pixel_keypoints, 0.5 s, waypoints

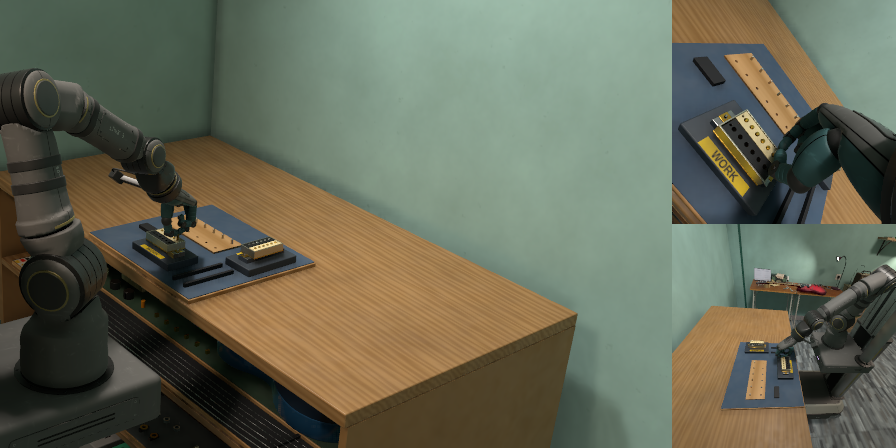R -295 23 1912, -9 92 38, 61 -25 75, 0, tips 15 32 90, 16 45 92, 5 37 57. Base. Camera 843, 10 -92 -38

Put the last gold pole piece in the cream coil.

R344435502338525502345521502t500502499i500498500m500500500 B500500500
